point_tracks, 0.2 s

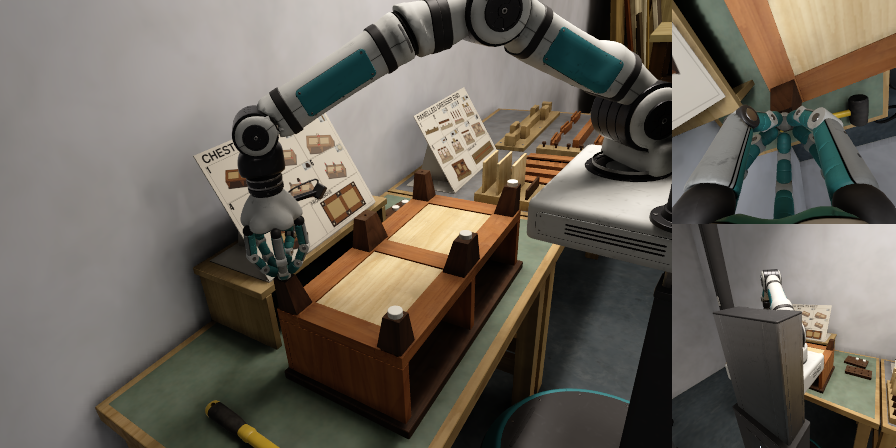R -99 76 874, 11 88 45, -39 46 -80, 19, tips 0 -17 146, 17 -4 147, 12 15 148, -10 13 146, -16 -4 146. Base. Camera 1457, -11 -88 -46
0: (268.8, 205.2, 0.820)
1: (285.5, 259.2, 0.890)
2: (275.2, 270.6, 0.859)
3: (0.000, -0.017, 0.146)
4: (0.017, -0.004, 0.147)
5: (0.012, 0.015, 0.148)
6: (-0.010, 0.013, 0.146)
7: (-0.016, -0.004, 0.146)
base: (0.000, 0.000, 0.000)

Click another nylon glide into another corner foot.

0: (268.8, 196.9, 0.815)
1: (288.3, 248.6, 0.895)
2: (271.7, 266.1, 0.846)
3: (0.000, -0.028, 0.146)
4: (0.035, -0.008, 0.149)
5: (0.019, 0.025, 0.147)
6: (-0.017, 0.022, 0.146)
7: (-0.027, -0.008, 0.147)
